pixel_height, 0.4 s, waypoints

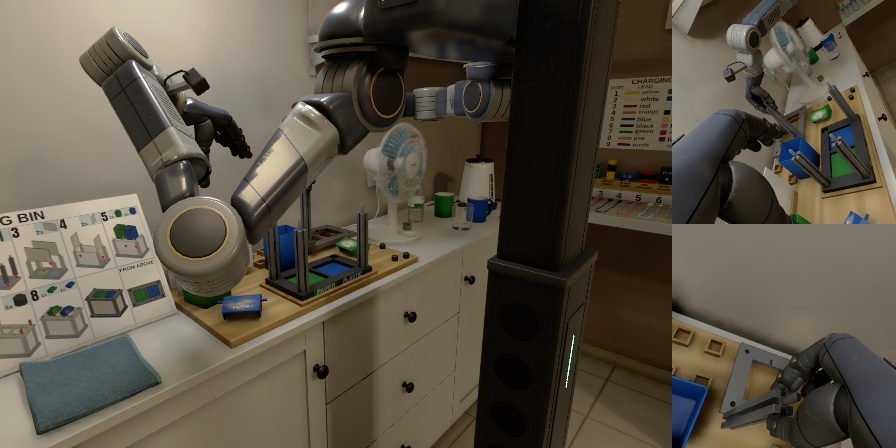R -92 211 1150, -1 99 -12, -51 10 86, 22, tips 12 31 125, 22 60 126, 4 76 125, -12 76 121, -27 78 109. L -199 94 729, 14 95 28, -43 31 -84, 96, tips 15 12 123, 21 -106 124, 4 -106 125, -13 -107 122, -28 -104 102. Base. Camera 449, -1 27 96, 100 2 0

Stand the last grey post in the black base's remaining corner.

R329196208491503499485t505520494i498483493r500500500l500500500 L226165355500500500500 B500500500
